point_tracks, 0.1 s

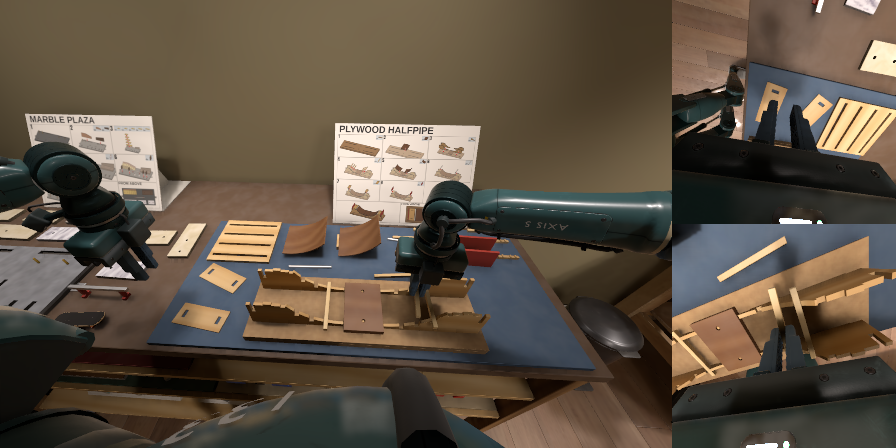R 164 131 497, 0 75 66, 98 11 -13, 7. L -361 84 465, 0 75 66, 6 -66 75, 18. Base. Head 15 41. Camera 1383, 0 -75 -66
0: (431.5, 247.3, 0.417)
1: (409.6, 287.1, 0.498)
2: (423.2, 289.1, 0.495)
10: (104.6, 219.2, 0.386)
11: (150.4, 259.9, 0.479)
12: (137.4, 275.9, 0.450)
base: (0.000, 0.000, 0.000)
head: (0.255, 0.724)

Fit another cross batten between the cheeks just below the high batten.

0: (429.2, 256.1, 0.417)
1: (409.4, 295.3, 0.497)
2: (419.4, 295.8, 0.496)
10: (104.6, 219.2, 0.385)
11: (150.4, 259.8, 0.479)
12: (137.4, 275.8, 0.450)
